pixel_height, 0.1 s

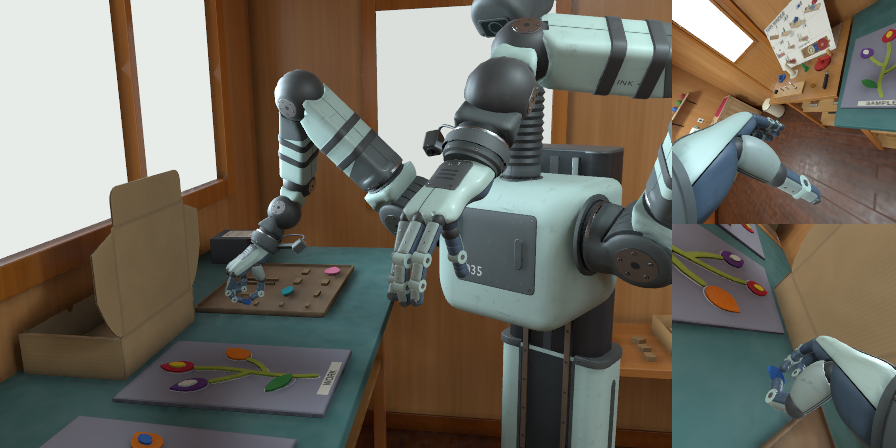R -200 417 1213, -2 100 -1, -90 -2 -43, 5, tips 14 25 91, 15 49 92, 5 37 57, -8 35 51. L 87 184 584, 0 100 0, 72 0 69, 81, tips 13 10 103, 18 -89 104, 3 -89 105, -11 -90 102. Base. Camera 475, -1 21 98, 100 3 0

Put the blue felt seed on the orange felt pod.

R241311055500484500497t500502499i500498499m500500501r500499500 L431278291500500500500 B500500500
